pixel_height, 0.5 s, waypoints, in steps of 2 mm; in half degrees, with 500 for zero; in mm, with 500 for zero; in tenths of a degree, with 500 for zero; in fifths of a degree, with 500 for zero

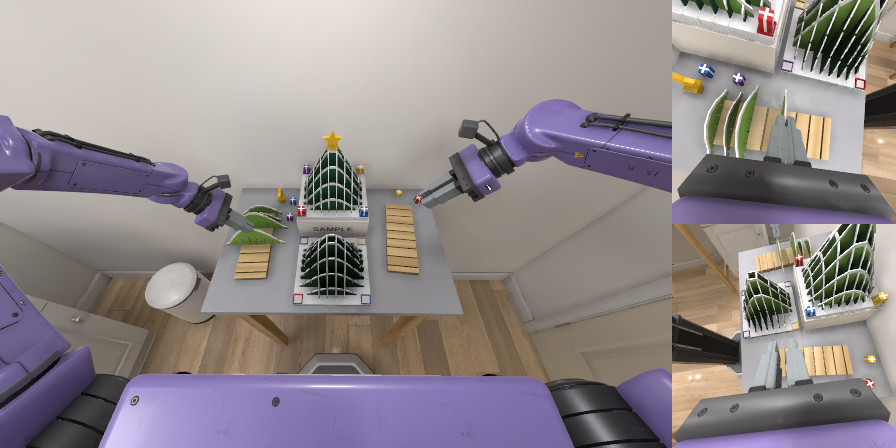R 203 370 334, -64 77 0, 0 0 100, 13. L -247 513 356, 56 83 2, 4 0 -100, 2. Base. Head 0 54. Camera 1502, 0 81 58, 100 0 0

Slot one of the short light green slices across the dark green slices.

R427197566 L244209536500515500499 B500500500 E501499
